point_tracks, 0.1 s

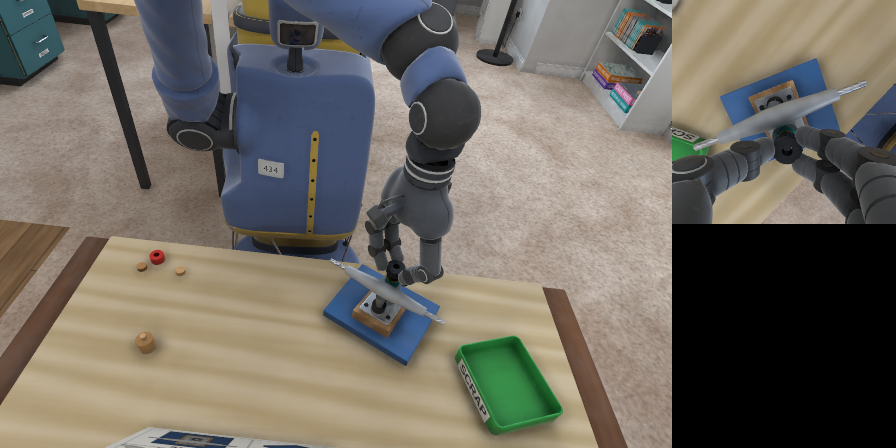R 98 65 652, -9 71 70, -53 -63 57, 17, tips 0 -20 176, 15 20 178, -15 19 177. Camera 625, 8 -72 -69
0: (415.0, 208.1, 0.569)
1: (405.1, 273.1, 0.642)
2: (390.5, 256.7, 0.663)
3: (0.000, -0.020, 0.176)
4: (0.015, 0.020, 0.178)
5: (-0.015, 0.019, 0.177)

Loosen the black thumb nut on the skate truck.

0: (415.3, 208.1, 0.569)
1: (404.5, 267.8, 0.649)
2: (391.7, 261.4, 0.656)
3: (0.000, -0.011, 0.172)
4: (0.015, 0.012, 0.175)
5: (-0.015, 0.013, 0.175)
